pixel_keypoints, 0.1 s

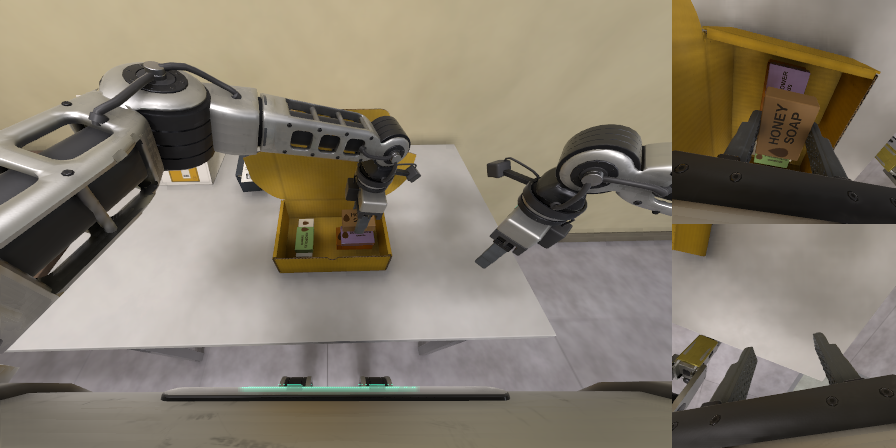R 299 48 430, 0 58 81, 77 -52 37, 66. L 53 -12 535, -13 58 81, 3 81 -58, 49. Base. Head 0 54. Camera 539, 0 -58 -81

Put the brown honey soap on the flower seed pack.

R702476500 L532456565521520560518490547 B500500500
